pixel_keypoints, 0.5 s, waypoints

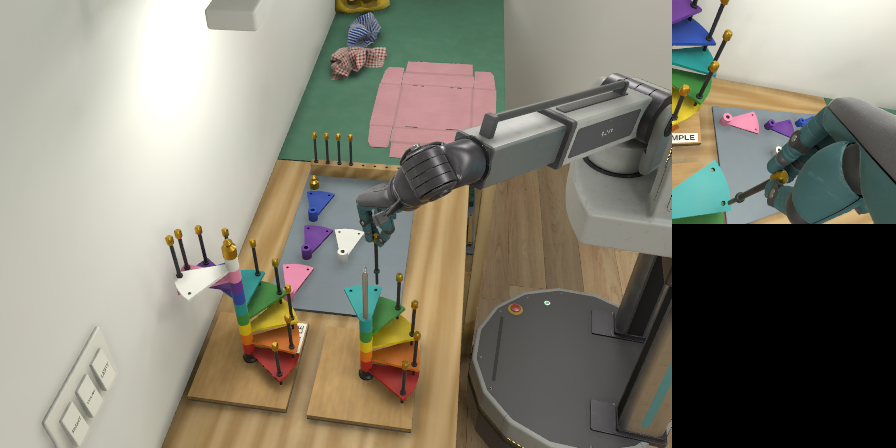R 73 24 1228, 6 75 66, -61 -50 62, 5, tips 15 38 122, 23 58 122, 7 59 123, -8 29 64, -17 31 56. Base. Camera 1966, -4 -74 -67

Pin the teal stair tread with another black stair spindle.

R538445497542527498536519495t500510496i499497499m499494497r500500500l501500501 B500500500
